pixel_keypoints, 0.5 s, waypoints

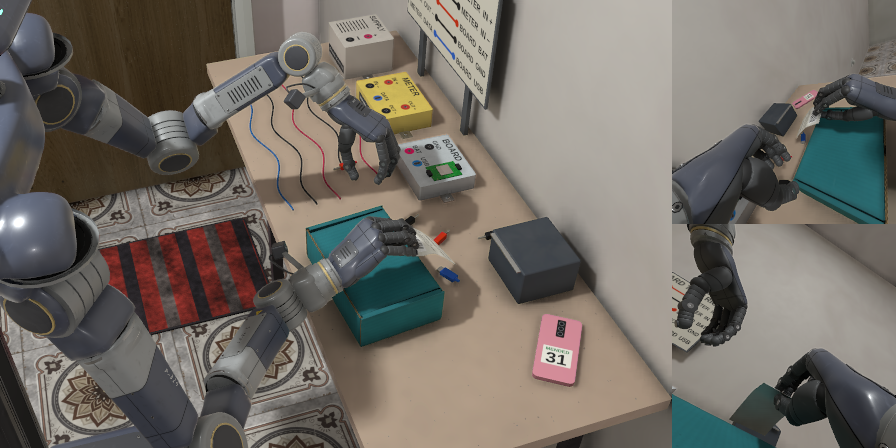R 113 20 1424, 84 -6 54, 30 -77 -56, 0, tips 15 39 123, 22 50 125, 4 52 124, -12 49 121, -27 49 109. L 55 -87 1512, 7 86 51, -93 -12 34, 30, tips 15 -23 125, 21 -67 125, 4 -68 125, -12 -69 121, -28 -73 109. Base. Camera 1118, 0 -73 -68

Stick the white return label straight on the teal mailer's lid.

R456525511521515500523501499t501506498i499495498m500497499r500500500l500501500 L527330500522423498539426502t500491500i500511500m500510500r500510500l500510500 B500500500
